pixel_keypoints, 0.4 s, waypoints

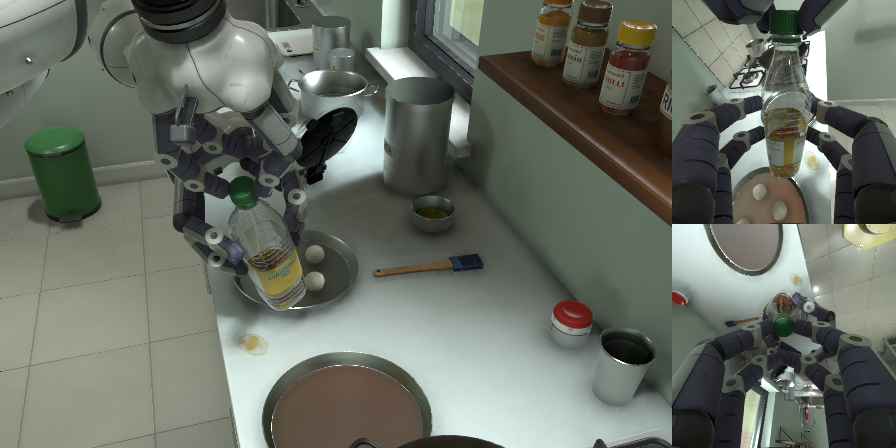R -119 -75 826, 12 54 83, -99 1 13, 29, tips 30 -28 234, 29 27 234, -29 9 228, -29 -10 228. L -106 25 933, 51 79 -34, -86 48 -20, 64, tips 30 45 233, 29 -45 233, -29 -43 233, -29 46 234. Camera 1678, 0 -82 -58

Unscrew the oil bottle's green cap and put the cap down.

R362322493399407505379432483t500529488i502458480m500477489r500523489 L389430500405542502447506498t500475493i500538488m500536488r500460487
